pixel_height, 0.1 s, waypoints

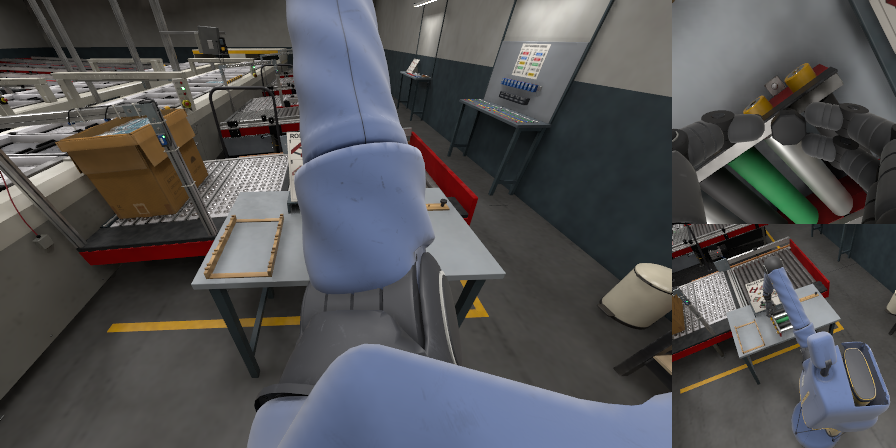R -61 554 841, 1 100 0, 62 -1 79, 33, tips 0 -28 159, 15 27 160, -15 27 160. Base. Head -74 37. Camera 653, 0 60 80, 100 0 0

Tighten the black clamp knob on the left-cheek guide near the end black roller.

R320207099499459501489t500508500i500492500m500492500 B500500500 E504501
